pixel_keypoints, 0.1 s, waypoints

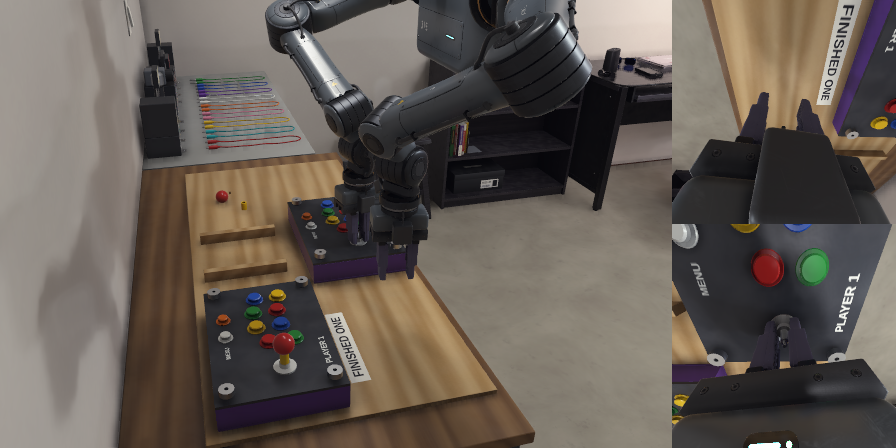R 49 26 1330, 1 88 47, 91 -20 36, 17. L 109 84 1087, 0 89 46, -100 4 -8, 40. Base. Camera 720, 0 -89 -46

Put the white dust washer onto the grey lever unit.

R522442500512519499530512501 L562479500542569500575566500 B500500500
